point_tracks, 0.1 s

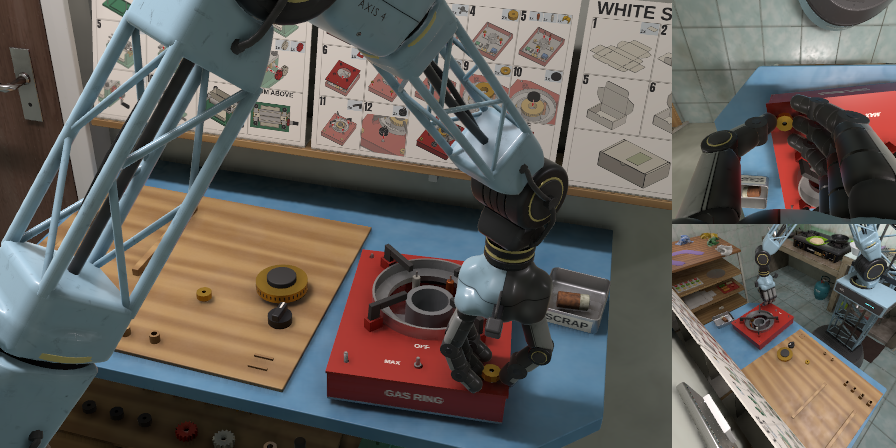R 206 187 1121, -1 84 55, -94 -20 29, 19, tips 0 -22 176, 30 17 177, 0 21 178, -30 17 177. Camera 857, 0 -84 -55
0: (502.3, 292.7, 1.056)
1: (506.9, 368.8, 1.116)
2: (477.2, 361.5, 1.127)
3: (0.000, -0.022, 0.176)
4: (0.030, 0.017, 0.177)
5: (0.000, 0.021, 0.178)
6: (-0.030, 0.017, 0.177)

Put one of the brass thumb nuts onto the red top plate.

0: (501.7, 293.6, 1.056)
1: (498.4, 371.1, 1.114)
2: (484.0, 361.8, 1.128)
3: (0.000, -0.018, 0.175)
5: (0.000, 0.016, 0.177)
6: (-0.030, 0.017, 0.178)
